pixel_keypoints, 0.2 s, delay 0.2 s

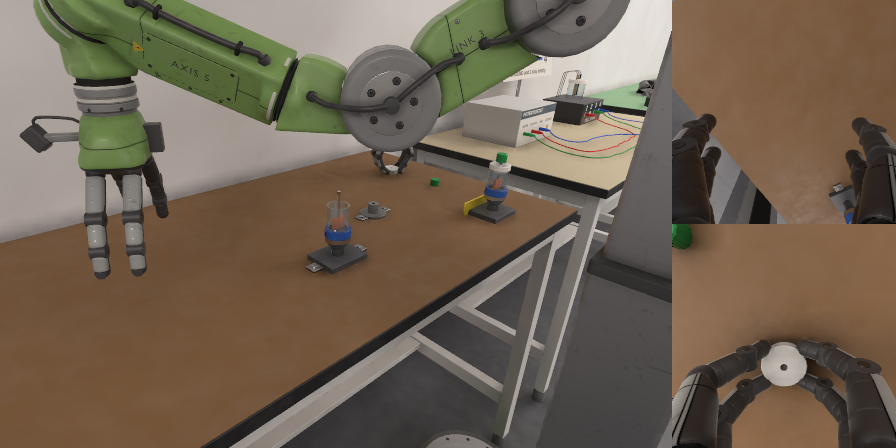R 160 -162 1269, -1 90 43, -97 9 -21, 23, tips 19 -19 145, 18 20 145, -18 20 145, -18 -19 145. L -245 12 536, -1 90 43, -18 -43 89, 126, tips 18 74 147, 18 -74 147, -18 -74 147, -18 74 147. Base. Camera 412, 1 -90 -43

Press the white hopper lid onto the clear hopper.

R557348493559410492550412495t499513495i500482493m500481493r500519493 L281369500 B500500500
